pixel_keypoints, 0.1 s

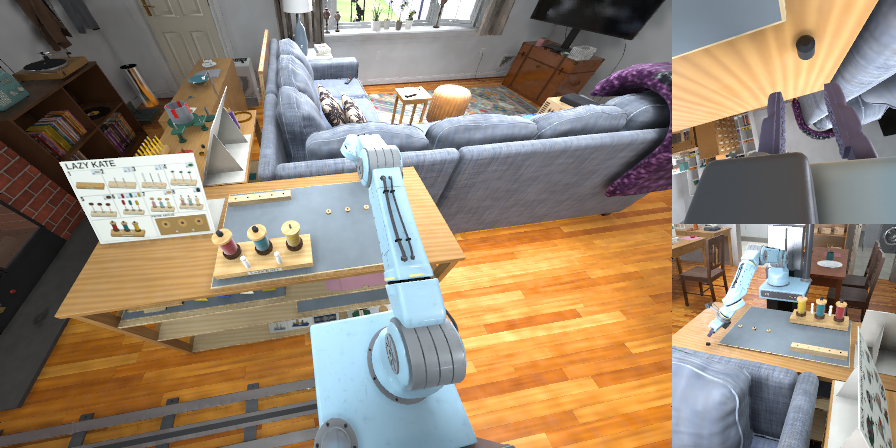R 170 -228 1006, 53 33 78, -21 -84 50, 33. Base. Head -10 52. Camera 716, 0 -62 -79

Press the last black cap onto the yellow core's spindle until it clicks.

R528402518540430518537417517 B500500500
